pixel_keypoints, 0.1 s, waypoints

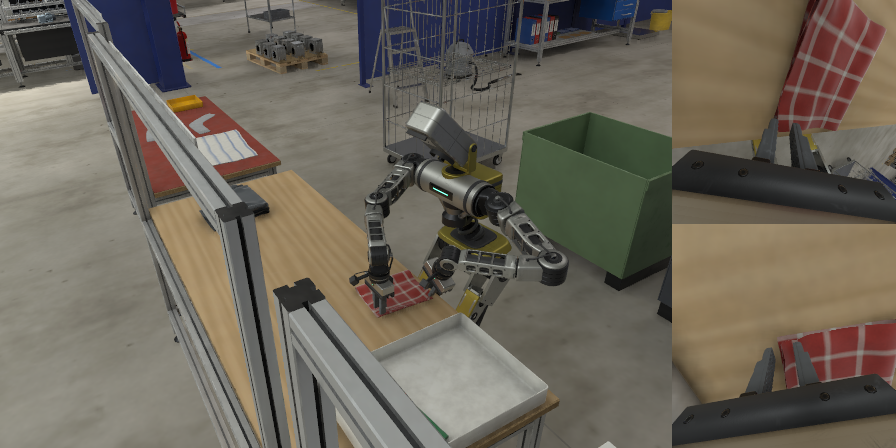R 145 277 1754, 6 86 51, -46 -43 77, 27. L 317 223 1784, -16 57 81, -44 -77 46, 18. Base. Camera 1977, -6 -86 -51

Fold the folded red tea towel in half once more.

R542580499546628499539617499 L600561508590590501595598502 B500500500
